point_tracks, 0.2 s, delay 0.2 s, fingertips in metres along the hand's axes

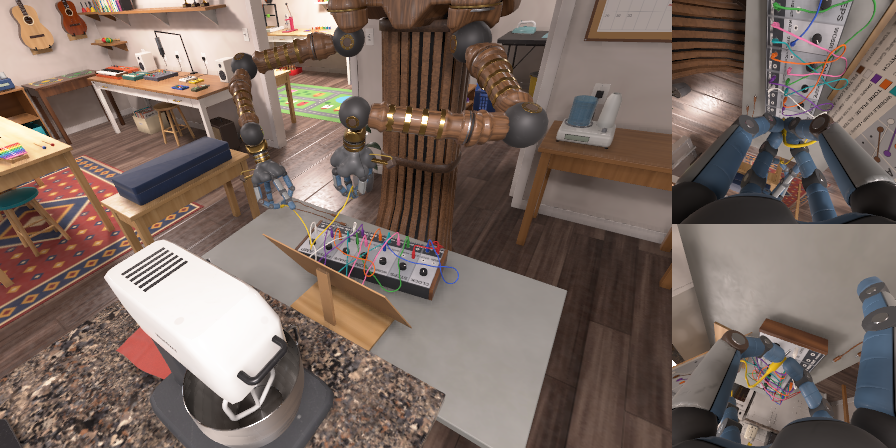R -206 -65 1314, 33 91 26, 83 -41 37, 5, tips 0 -12 163, 127 0 171, 0 12 163, -135 0 167. L 53 -104 1097, 2 62 79, 44 70 -56, 4, tips 0 12 179, 12 0 178, 0 -12 179, -12 0 179. Base. Camera 879, -9 -80 -59
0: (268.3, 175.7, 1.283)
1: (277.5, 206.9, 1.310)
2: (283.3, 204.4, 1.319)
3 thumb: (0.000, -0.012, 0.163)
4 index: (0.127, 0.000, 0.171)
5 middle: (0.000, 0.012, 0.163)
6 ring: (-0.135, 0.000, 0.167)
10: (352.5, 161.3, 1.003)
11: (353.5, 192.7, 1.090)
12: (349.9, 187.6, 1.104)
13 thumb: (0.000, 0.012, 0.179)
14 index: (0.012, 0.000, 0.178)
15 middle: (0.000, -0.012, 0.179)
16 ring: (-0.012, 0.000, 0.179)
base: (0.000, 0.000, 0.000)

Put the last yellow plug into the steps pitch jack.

0: (270.8, 167.9, 1.231)
1: (284.2, 199.1, 1.228)
2: (289.0, 196.9, 1.236)
3 thumb: (0.000, 0.003, 0.150)
4 index: (0.123, 0.000, 0.173)
5 middle: (0.000, -0.010, 0.143)
6 ring: (-0.130, 0.000, 0.170)
10: (369.3, 180.9, 1.074)
11: (370.0, 212.7, 1.147)
12: (368.5, 209.0, 1.161)
13 thumb: (-0.003, -0.018, 0.156)
14 index: (-0.025, 0.001, 0.148)
15 middle: (-0.002, 0.032, 0.141)
16 ring: (0.032, 0.001, 0.141)
